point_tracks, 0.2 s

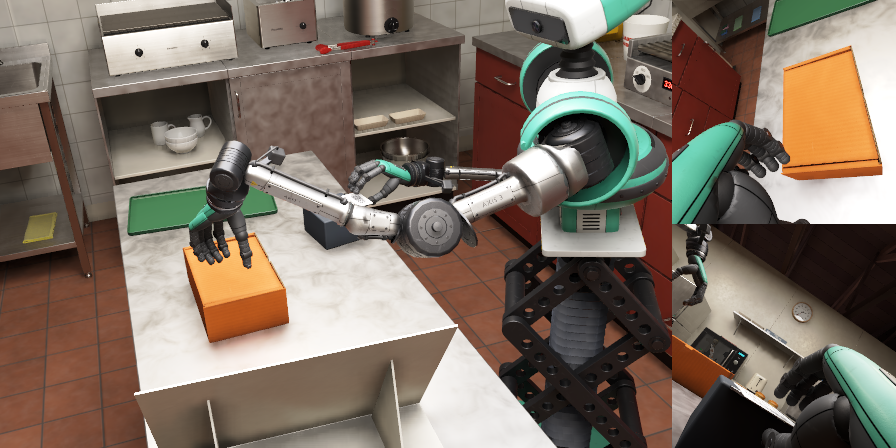R 62 -68 1752, -75 65 -12, -48 -66 -59, 31, tips 15 24 125, 21 70 126, 4 70 125, -12 70 122, -27 72 110. L -181 58 1290, 22 88 41, 68 17 -71, 57, tips 15 -11 124, 21 -83 125, 4 -83 125, -12 -83 122, -28 -85 109. Base. Camera 842, -6 -88 -47
0: (397.4, 162.7, 1.767)
1: (365.5, 201.8, 1.767)
2: (355.8, 187.3, 1.737)
3: (0.015, 0.024, 0.125)
4: (0.021, 0.070, 0.126)
5: (0.004, 0.070, 0.125)
6: (-0.012, 0.070, 0.122)
7: (-0.027, 0.072, 0.110)
10: (213.8, 194.9, 1.241)
11: (246.2, 260.0, 1.263)
12: (221.1, 251.4, 1.318)
13: (0.015, -0.011, 0.124)
14: (0.021, -0.083, 0.125)
15: (0.004, -0.083, 0.125)
16: (-0.012, -0.083, 0.122)
17: (-0.028, -0.085, 0.109)
base: (0.000, 0.000, 0.000)

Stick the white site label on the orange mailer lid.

0: (397.5, 162.5, 1.766)
1: (365.6, 201.4, 1.766)
2: (356.1, 187.3, 1.737)
3: (0.015, 0.026, 0.125)
4: (0.021, 0.068, 0.126)
5: (0.004, 0.069, 0.125)
6: (-0.012, 0.069, 0.122)
7: (-0.027, 0.071, 0.110)
10: (214.0, 194.8, 1.240)
11: (246.4, 259.9, 1.263)
12: (221.2, 251.3, 1.318)
17: (-0.028, -0.086, 0.109)
